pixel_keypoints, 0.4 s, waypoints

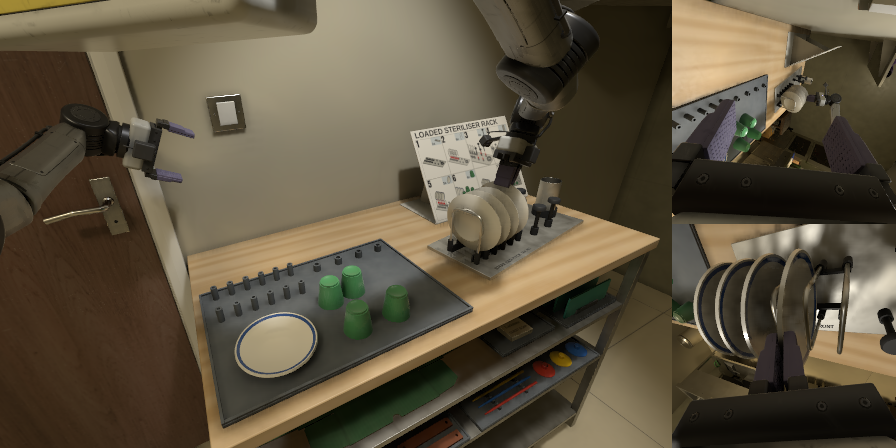R 423 -106 814, -25 94 24, 79 6 60, 5. L -343 -152 719, 78 15 61, 39 -88 -29, 94. Base. Camera 474, -6 -89 -45

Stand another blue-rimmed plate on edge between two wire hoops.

R684366505665437507667438502 L282372500
